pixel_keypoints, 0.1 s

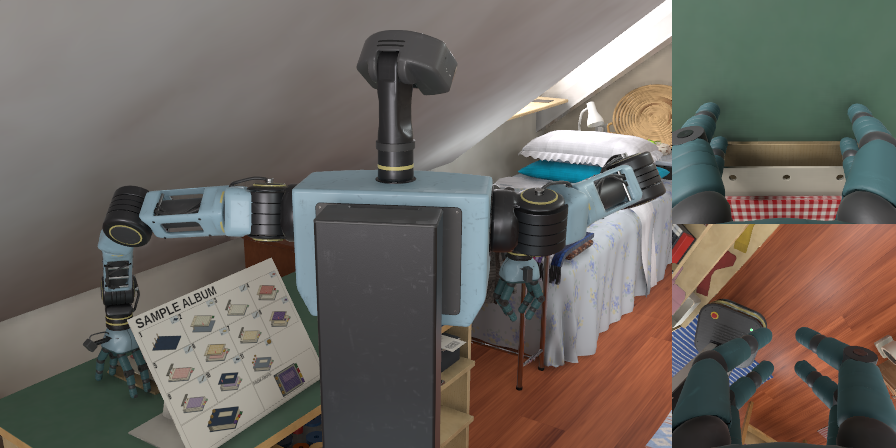R 417 201 1731, 3 96 29, 98 -8 18, 20, tips 19 -18 131, 19 18 131, -19 18 131, -19 -18 131. L -489 360 1728, -2 97 24, -78 -16 61, 112, tips 19 66 131, 19 -66 131, -19 -66 131, -19 66 131. Base. Camera 850, -3 -96 -29

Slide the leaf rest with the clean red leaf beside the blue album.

R681556500671630500687627500t500500500i500500500m500500500r500500500 L285659500270720500305745500t500499500i500500499m500500500r500499501 B501499500
